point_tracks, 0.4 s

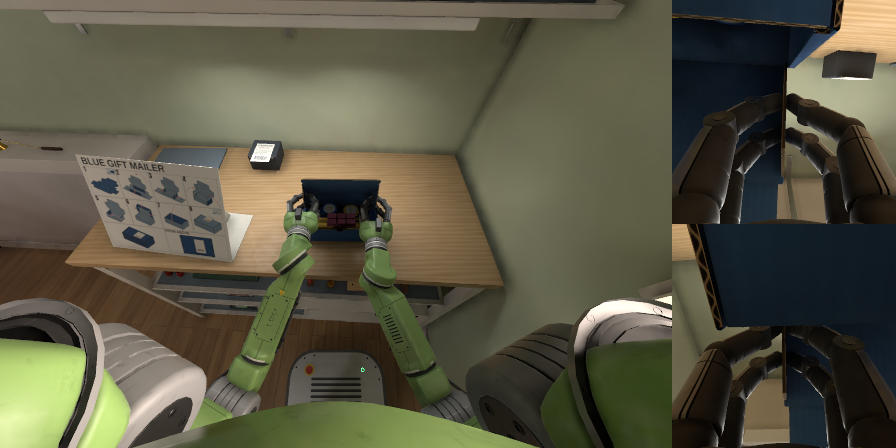R 122 -64 711, 8 -79 61, -100 -8 2, 0, tips 19 -7 147, 18 7 146, -18 7 146, -18 -7 146. L -96 -71 701, 0 -64 77, -100 3 2, 0, tips 18 7 146, 18 -7 146, -18 -7 146, -18 7 146. Base. Head 0 55. Camera 1527, 0 -57 -82
0: (374.7, 233.6, 0.637)
1: (376.6, 203.0, 0.710)
2: (370.3, 202.5, 0.711)
3: (0.019, -0.007, 0.147)
4: (0.018, 0.007, 0.146)
5: (-0.018, 0.007, 0.146)
6: (-0.018, -0.007, 0.146)
10: (299.7, 225.3, 0.609)
11: (301.1, 200.5, 0.701)
12: (307.4, 200.3, 0.701)
13: (0.018, 0.007, 0.146)
14: (0.018, -0.007, 0.146)
15: (-0.018, -0.007, 0.146)
16: (-0.018, 0.007, 0.146)
base: (0.000, 0.000, 0.000)
head: (0.000, 0.962)

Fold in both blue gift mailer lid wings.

0: (374.2, 233.8, 0.639)
1: (376.1, 203.2, 0.712)
2: (369.8, 202.7, 0.713)
3: (0.019, 0.006, 0.140)
4: (0.018, -0.009, 0.139)
5: (-0.018, -0.008, 0.139)
6: (-0.018, 0.008, 0.138)
10: (300.1, 226.2, 0.609)
11: (301.4, 201.3, 0.701)
12: (307.8, 201.1, 0.701)
13: (0.018, 0.008, 0.146)
14: (0.018, -0.008, 0.146)
15: (-0.018, -0.008, 0.146)
16: (-0.018, 0.008, 0.146)
